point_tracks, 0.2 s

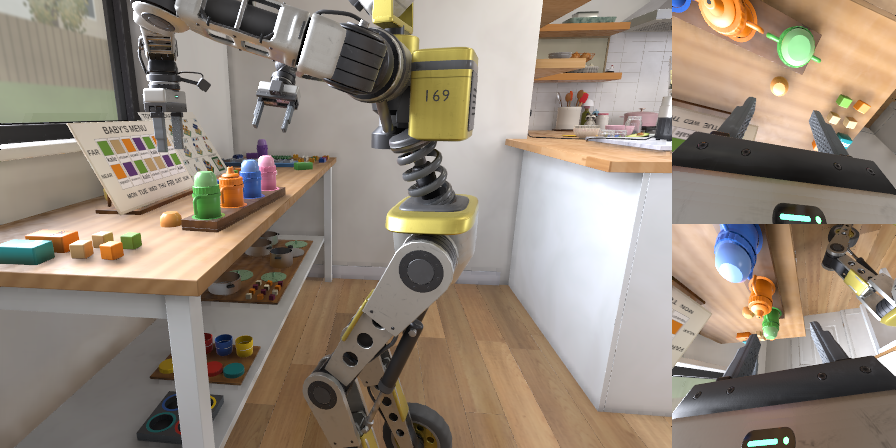R -178 -269 1119, -20 93 -32, 98 17 -12, 70. L -378 -180 944, 0 97 26, -4 26 -96, 76. Base. Camera 1061, 0 -97 -26
0: (280.0, 87.6, 1.157)
1: (253.3, 121.5, 1.125)
2: (285.3, 126.2, 1.114)
10: (164.2, 89.3, 0.913)
11: (160.5, 146.0, 0.898)
12: (178.5, 142.9, 0.990)
base: (0.000, 0.000, 0.000)

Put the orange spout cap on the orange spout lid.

0: (280.1, 87.5, 1.157)
1: (253.3, 121.5, 1.124)
2: (285.3, 126.2, 1.113)
10: (164.0, 91.6, 0.914)
11: (160.7, 148.3, 0.899)
12: (177.8, 144.9, 0.992)
